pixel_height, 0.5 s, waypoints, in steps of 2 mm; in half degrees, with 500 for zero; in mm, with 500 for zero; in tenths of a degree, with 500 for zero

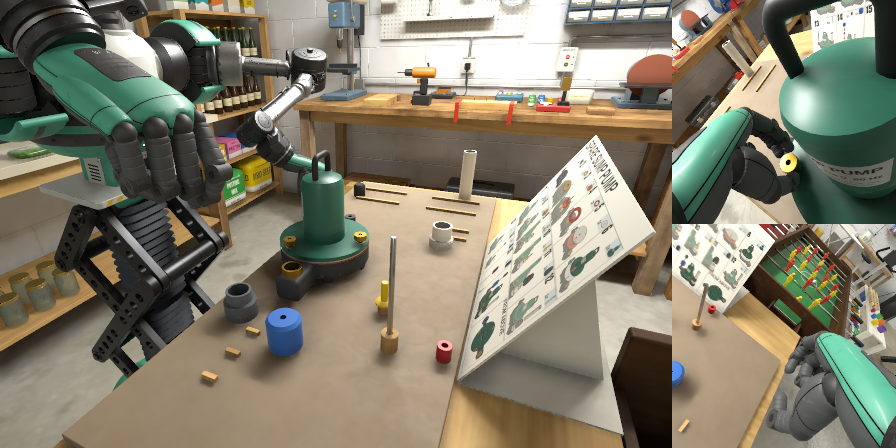R -144 130 308, 0 100 1, 94 0 -35, 14, tips 18 26 107, 17 68 108, 7 43 74, -10 41 66, -22 39 60. L -40 339 782, 14 98 -11, -92 9 -38, 24, tips 14 -26 124, 24 -65 125, 6 -66 125, -10 -40 66, -22 -39 59. Base. Camera 1254, -1 43 90, 100 3 0

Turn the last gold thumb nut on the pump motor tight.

R176207562500500500501t500500500i500500500m500500499r500500500l500500500 L321208458501517500495t501500500i500502500m500507500r500500499l501500499 B500500500
